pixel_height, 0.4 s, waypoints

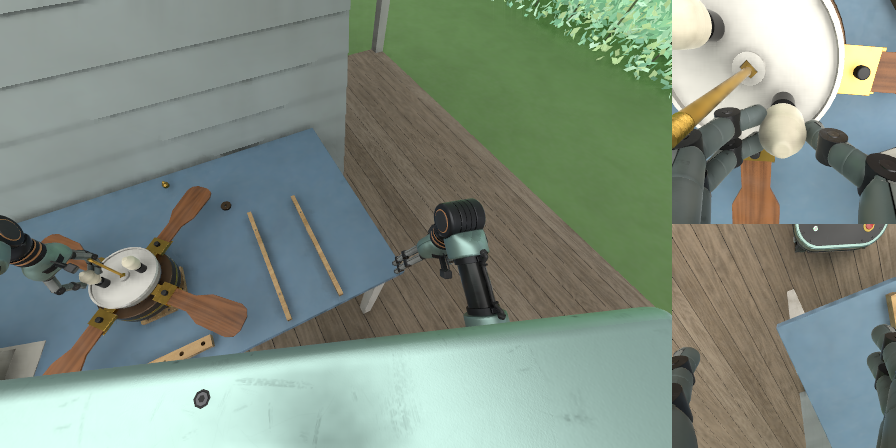R 238 670 265, 0 100 0, -99 0 -10, 126, tips 0 -75 146, 12 74 147, -12 74 147. L -665 681 231, -1 100 1, -31 1 -95, 26, tips 0 22 145, 12 -21 146, -12 -20 146. Base. Camera 916, 0 87 50, 100 0 0

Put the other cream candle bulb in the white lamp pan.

R423262246t500500500i500500500m500500500 L087276233499456499510t500505500i500495500m500494500 B500500500
